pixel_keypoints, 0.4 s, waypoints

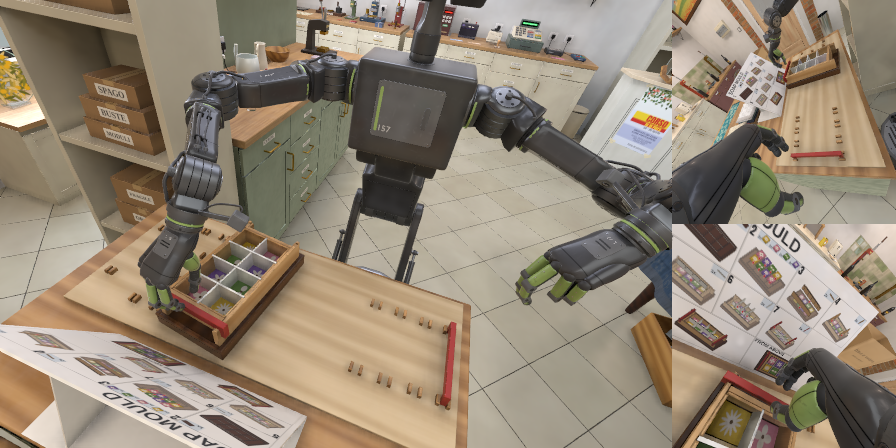R -279 131 593, -6 71 70, -51 58 -64, 22, tips 15 28 124, 24 65 126, 7 65 126, -10 40 66, -21 39 59. L 350 114 538, -10 76 64, 98 -3 19, 60, tips 15 -9 125, 24 -84 125, 6 -84 126, -10 -40 66, -21 -39 59. Base. Camera 647, 10 -76 -64

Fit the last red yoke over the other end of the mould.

R334530506357590492341610494t500500500i500500500m500500500r500500500l500500500 L749522500727597501685602499t500500500i500500500m500500500r500500500l500500500 B500500500
